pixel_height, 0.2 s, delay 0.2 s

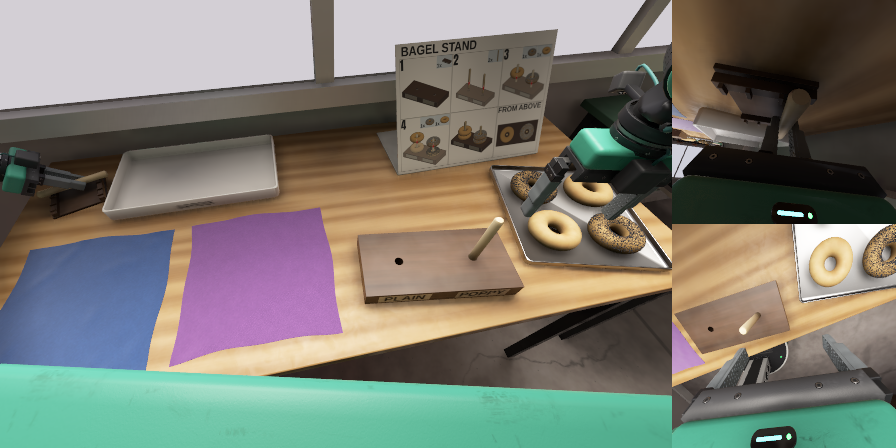R 347 325 275, -1 100 0, 100 1 -4, 110. L -643 512 518, 61 71 36, -51 0 86, 15. Base. Camera 540, 0 80 60, 100 0 0

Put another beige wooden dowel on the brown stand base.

R570208215 L080172069517516502485 B500500500
